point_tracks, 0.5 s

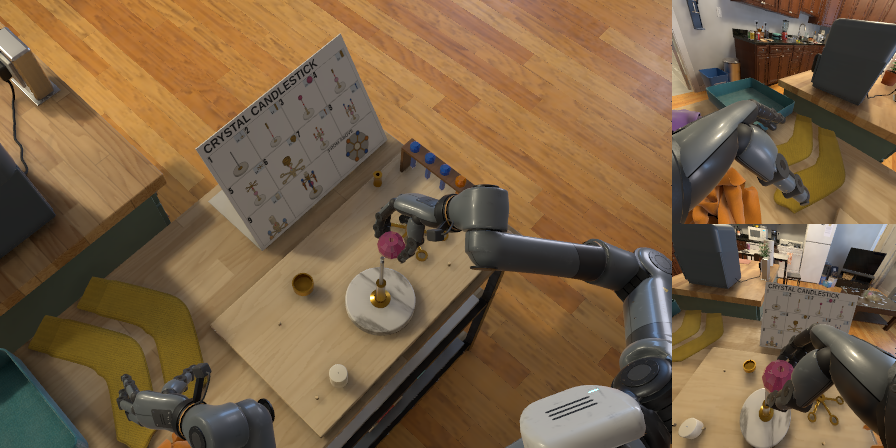R 102 30 1284, -36 66 66, -54 -73 43, 44, tips 16 9 124, 26 71 125, 6 69 125, -14 43 56. L -313 275 1241, -13 -26 96, 97 -21 8, 96, tips 17 13 122, 29 -106 123, 6 -107 125, -18 -107 121. Camera 2229, -4 -47 -88
0: (418.7, 194.9, 1.205)
1: (400.2, 252.3, 1.271)
2: (380.3, 226.8, 1.298)
3: (0.016, 0.009, 0.124)
4: (0.026, 0.071, 0.125)
5: (0.006, 0.069, 0.125)
6: (-0.014, 0.043, 0.056)
10: (150.8, 412.6, 1.127)
11: (191.3, 370.0, 1.246)
12: (126.5, 384.8, 1.237)
13: (0.017, 0.013, 0.122)
14: (0.029, -0.106, 0.123)
15: (0.006, -0.107, 0.125)
16: (-0.018, -0.107, 0.121)

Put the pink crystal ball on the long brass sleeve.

0: (410.5, 200.5, 1.205)
1: (389.3, 255.2, 1.272)
2: (374.1, 235.6, 1.294)
3: (0.017, 0.022, 0.123)
4: (0.025, 0.064, 0.124)
5: (0.006, 0.063, 0.123)
10: (150.9, 412.8, 1.126)
11: (191.4, 370.2, 1.245)
12: (126.5, 385.0, 1.237)
